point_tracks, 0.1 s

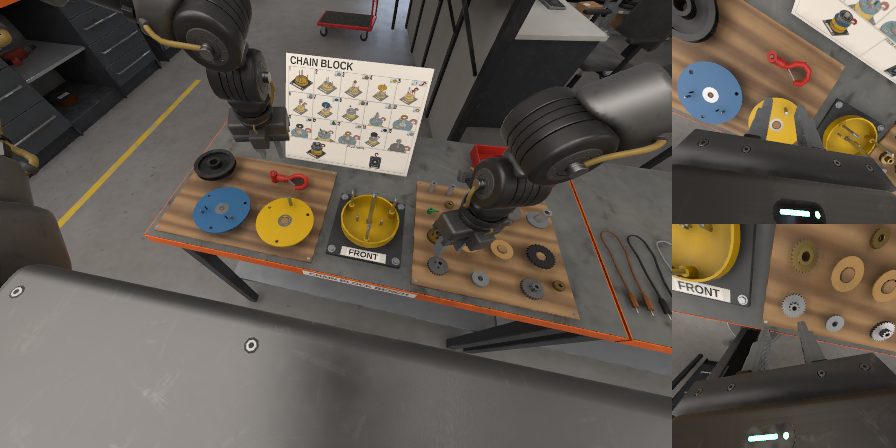R 243 50 513, 0 52 85, 97 -20 12, 38. L -153 -172 569, -2 29 96, 100 -3 3, 32. Base. Camera 588, 0 -52 -86
0: (475.6, 215.6, 0.411)
1: (435.2, 248.9, 0.510)
2: (459.5, 243.2, 0.517)
10: (255.7, 115.2, 0.454)
11: (281.8, 151.1, 0.570)
12: (260.1, 151.7, 0.569)
base: (0.000, 0.000, 0.000)

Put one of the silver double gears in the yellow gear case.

0: (471.8, 224.7, 0.437)
1: (432.9, 249.9, 0.542)
2: (458.8, 253.7, 0.537)
10: (250.7, 125.1, 0.464)
11: (282.3, 160.6, 0.574)
12: (263.8, 154.8, 0.584)
